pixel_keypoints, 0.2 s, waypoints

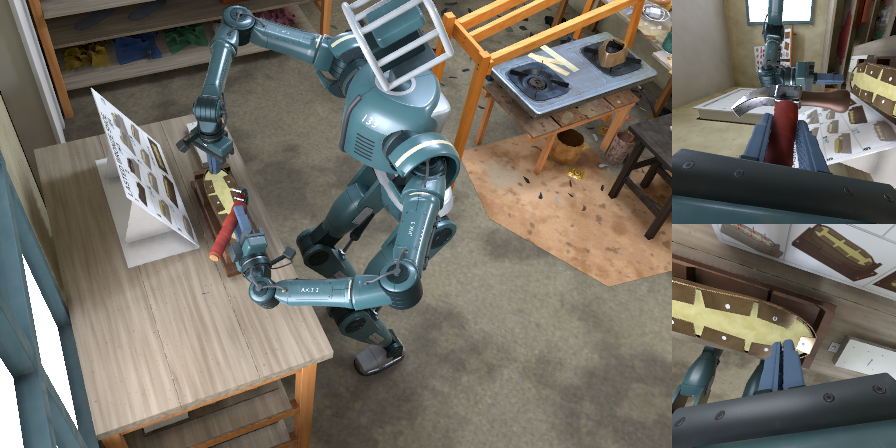R -327 -151 1839, -6 63 77, -80 -49 34, 2. L -231 -20 1593, -36 -83 43, -33 55 77, 29. Base. Camera 1476, 7 -64 -77

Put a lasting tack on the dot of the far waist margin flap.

R377400473383450475379446473 L417551500401488493403482507 B500500500
